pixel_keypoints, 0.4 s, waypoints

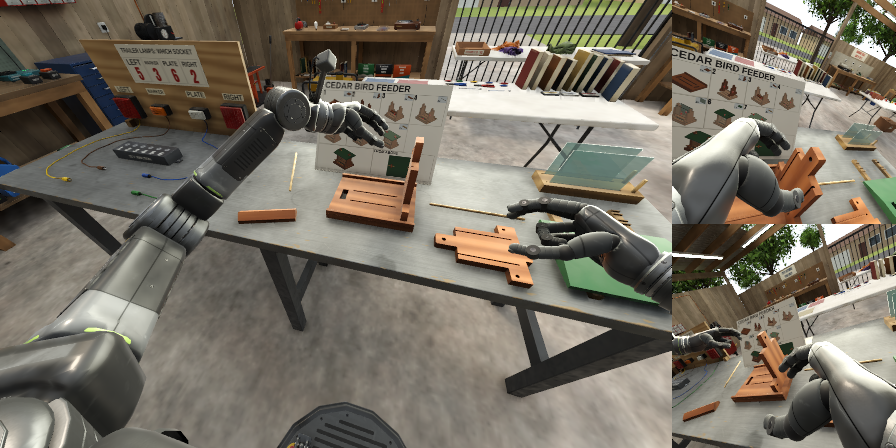R 297 8 377, -81 1 59, 36 -78 51, 59, tips 15 10 124, 24 84 126, 6 84 125, -10 40 66, -21 39 60. L 103 -207 541, 84 48 25, -22 73 -65, 54, tips 15 -12 124, 24 -81 125, 6 -81 126, -10 -40 66, -22 -39 59. Base. Head 16 40. Camera 480, -3 -70 -71

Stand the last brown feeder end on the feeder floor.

R706471697634527729634490698t500507499i500496499m500496499r500501500l500501499 L459310370499390440505358441t500500500i500500500m500499500r500500500l500500500 B500500500
